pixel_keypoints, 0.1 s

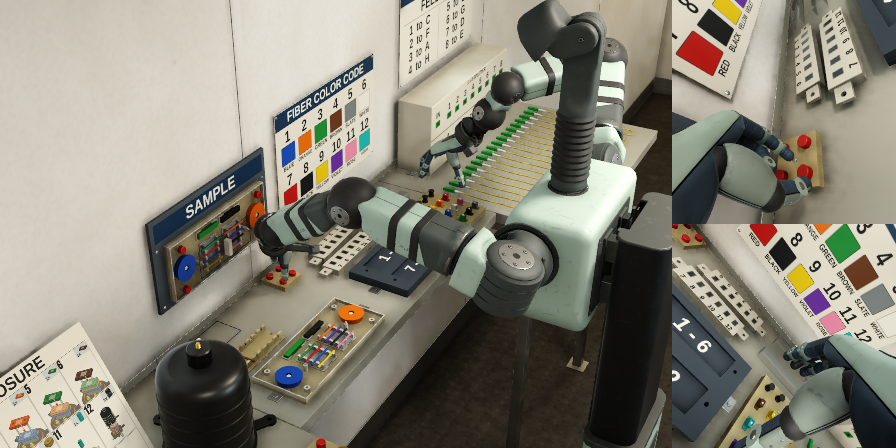R 240 -103 2118, 2 86 51, -85 -26 46, 81, tips 13 -10 103, 18 89 104, 3 90 105, -11 90 102. L -110 103 2042, 4 83 56, 1 56 -83, 11, tips 13 -23 104, 13 -56 105, 5 -36 63, -8 -34 56. Base. Camera 1194, -2 -85 -52

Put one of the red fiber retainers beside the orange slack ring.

R606359500 L443501505446576504447562507t500501500i500499500m500500500r500500500 B500500500
